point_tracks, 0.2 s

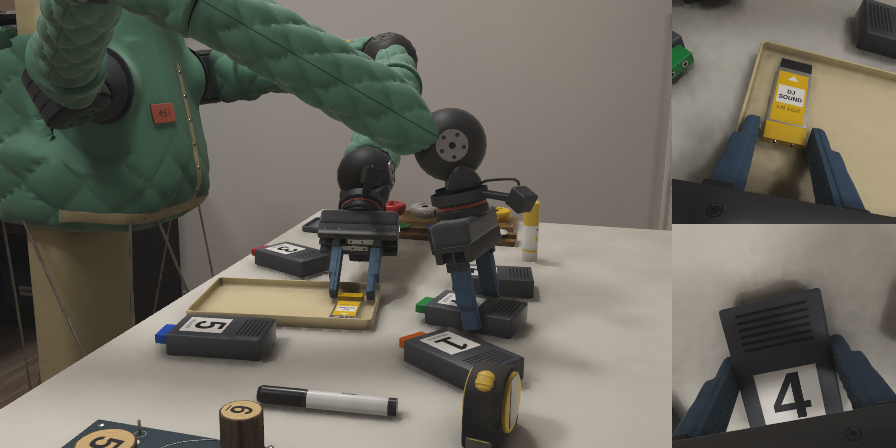R 181 106 930, 21 97 11, -49 20 -85, 69. L 22 87 1013, -11 77 -63, -99 -3 14, 39. Camera 336, 0 -97 -23
0: (462.3, 214.4, 0.917)
1: (492.1, 298.3, 0.968)
2: (468.7, 319.9, 0.892)
10: (359.8, 219.0, 1.088)
11: (329.9, 286.2, 1.017)
12: (373.2, 288.2, 1.009)

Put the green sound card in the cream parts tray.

0: (463.1, 207.2, 0.914)
1: (491.6, 292.8, 0.961)
2: (471.2, 311.3, 0.894)
10: (359.9, 211.4, 1.085)
11: (329.9, 278.3, 1.013)
12: (373.3, 280.3, 1.005)
